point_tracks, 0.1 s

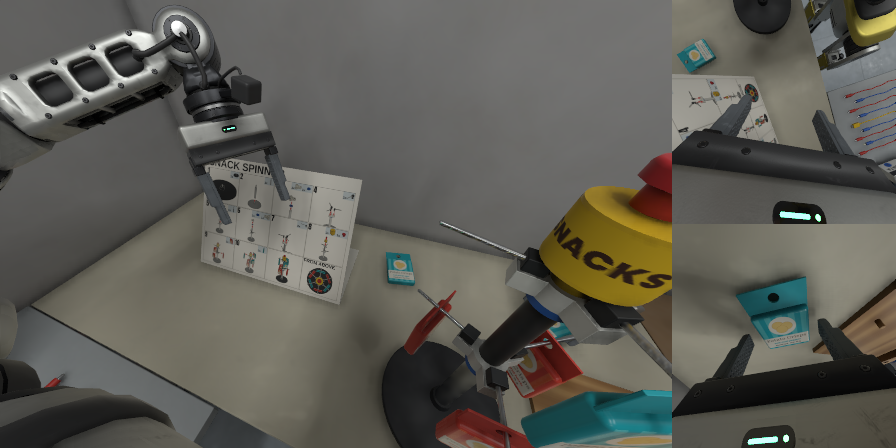R 471 205 491, -41 76 50, 24 62 -74, 90. L -125 -32 348, 27 90 33, -77 41 -49, 86. Base. Head 20 40. Camera 503, 0 -77 -64
0: (605.8, 282.4, 0.431)
1: (527.8, 294.9, 0.532)
2: (575.9, 342.2, 0.450)
10: (220.7, 121.4, 0.308)
11: (220.0, 216.2, 0.322)
12: (284.6, 191.1, 0.375)
base: (0.000, 0.000, 0.000)
head: (0.348, 0.700)

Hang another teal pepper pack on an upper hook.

0: (600.9, 286.2, 0.438)
1: (525.0, 297.8, 0.540)
2: (571.8, 344.8, 0.458)
10: (220.9, 121.4, 0.308)
11: (220.2, 216.2, 0.322)
12: (284.7, 191.1, 0.375)
